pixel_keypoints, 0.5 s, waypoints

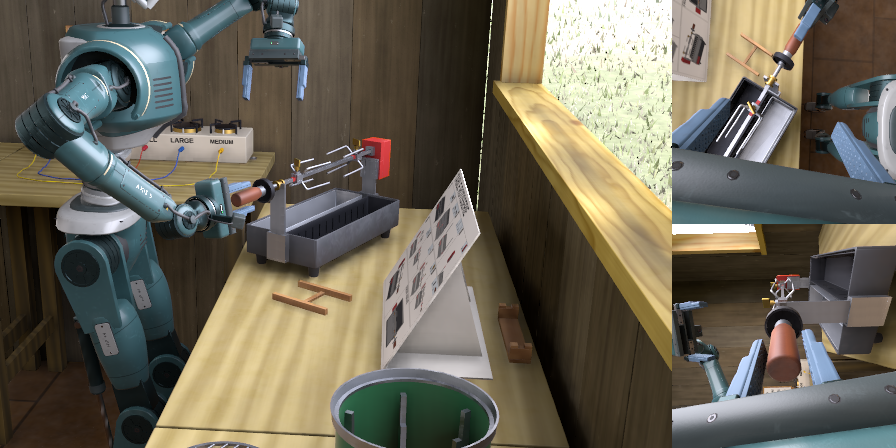R -183 -54 1775, 52 -24 82, 15 97 19, 39. L -136 -281 1895, -8 98 -18, -97 -4 22, 110. Base. Camera 705, 2 -95 -31

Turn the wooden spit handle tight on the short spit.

R371479500398449510421469490 B500500500
